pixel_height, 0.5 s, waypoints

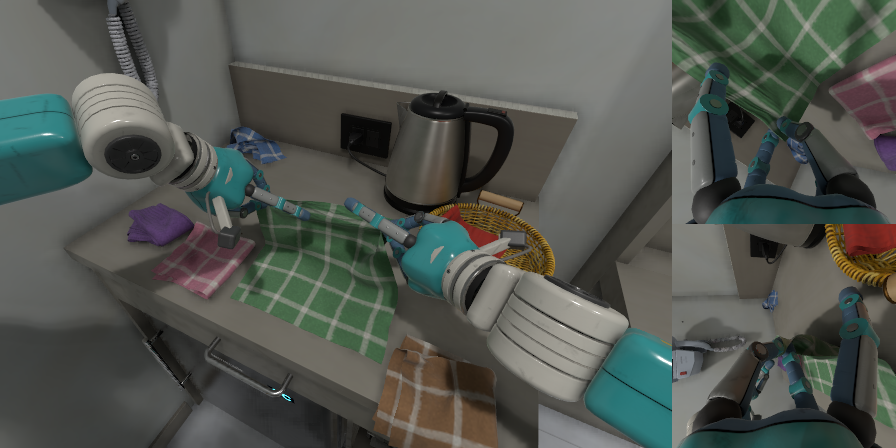R 77 284 309, -38 32 87, -52 70 -49, 0, tips 0 -4 124, 76 0 122, 0 4 127, -75 0 122. L -112 291 378, 35 78 51, -33 62 -72, 0, tips 0 -2 123, 76 0 122, 0 -9 126, -83 0 119. Base. Head 13 41. Camera 533, 0 66 75, 100 0 0

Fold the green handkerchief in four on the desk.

R397225251500508502500t500521487i500500500m500466477r500500500 L262197245497500501500t500486490i500500500m500527482r498500499 B500500500 E501500
